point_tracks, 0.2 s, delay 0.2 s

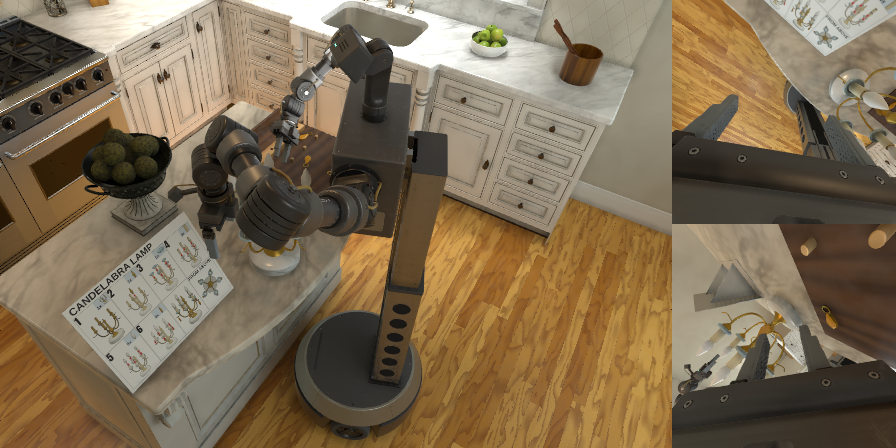R -204 -246 1885, -19 94 -28, 48 33 81, 39. L -266 25 1204, -4 69 73, 15 -71 68, 110. Base. Camera 1341, 4 -69 -73
0: (286.3, 126.8, 1.918)
1: (274.7, 152.4, 1.861)
2: (283.9, 159.4, 1.909)
10: (214.3, 196.4, 1.117)
11: (229.2, 214.1, 1.248)
12: (212.6, 254.6, 1.160)
base: (0.000, 0.000, 0.000)

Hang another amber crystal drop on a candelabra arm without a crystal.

0: (290.8, 122.2, 1.943)
1: (279.2, 147.6, 1.888)
2: (285.3, 154.4, 1.942)
10: (214.3, 196.4, 1.117)
11: (229.1, 214.1, 1.249)
12: (212.5, 254.6, 1.160)
